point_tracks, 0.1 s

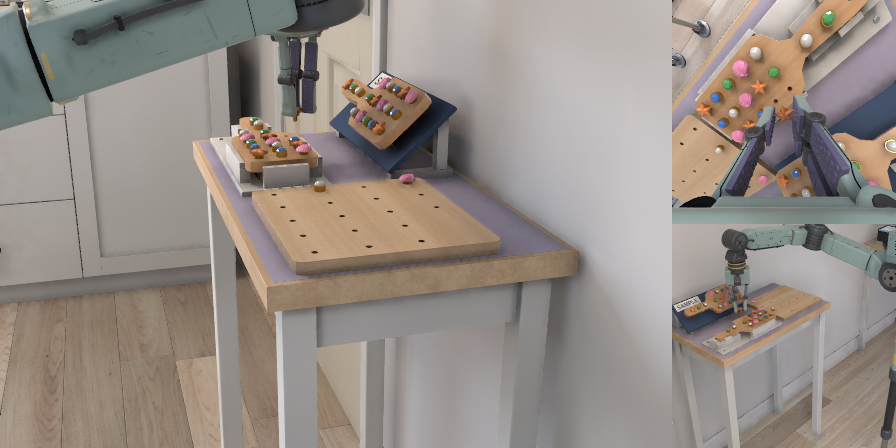R -57 -171 1179, 0 94 33, 46 -30 84, 20. Camera 317, 0 -94 -34
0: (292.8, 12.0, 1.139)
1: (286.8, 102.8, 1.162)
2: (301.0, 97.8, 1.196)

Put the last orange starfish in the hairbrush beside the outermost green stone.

0: (273.1, 8.9, 1.179)
1: (271.7, 95.5, 1.211)
2: (279.6, 93.2, 1.228)
